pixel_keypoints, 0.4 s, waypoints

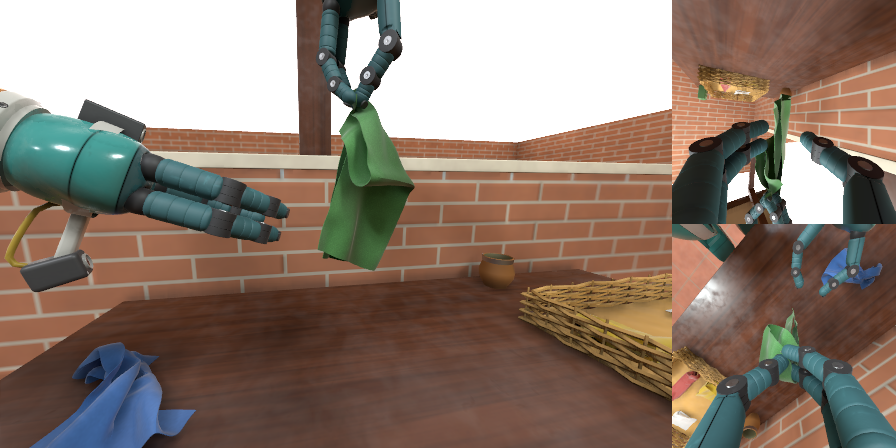R 26 -149 254, -1 99 15, -86 -8 50, 0, tips 0 -3 146, 12 6 147, -12 6 148. L -77 -6 225, 76 27 60, -59 -11 80, 34, tips 0 26 145, 12 -25 146, -12 -26 147. Base. Head -6 9. Camera 293, 0 -99 -15

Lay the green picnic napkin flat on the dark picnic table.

R520131513525297504512305520t500515492i500488494m500488494 L259409447418481494442487487t500500500i500500500m500500500 B500500500
